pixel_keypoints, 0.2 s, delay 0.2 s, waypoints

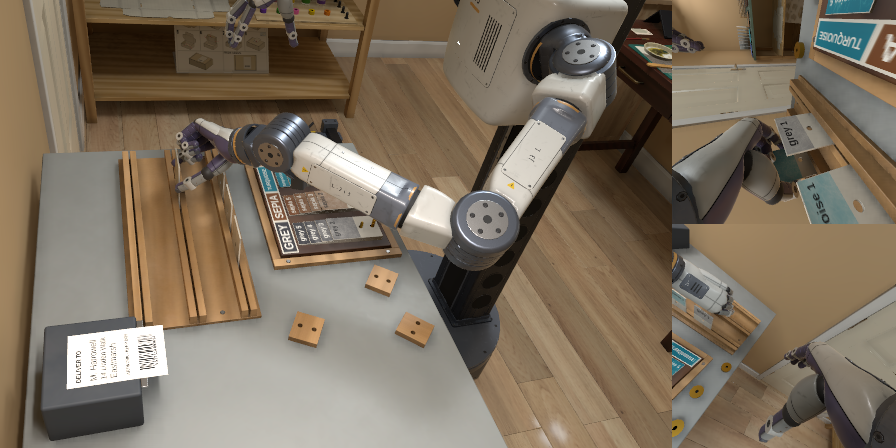R -137 -350 1153, -17 73 67, -94 8 -33, 96, tips 15 -12 123, 21 106 124, 4 106 125, -13 107 122, -28 104 102. L -266 -88 1035, -84 51 19, 27 69 -67, 34, tips 15 -13 125, 15 -79 126, 6 -44 74, -10 -40 66, -21 -39 60. Camera 731, 17 -73 -67

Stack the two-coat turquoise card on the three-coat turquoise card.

R434138500 L401361495347429501343408491t500493499i500507499m500500497r500500497l500500497
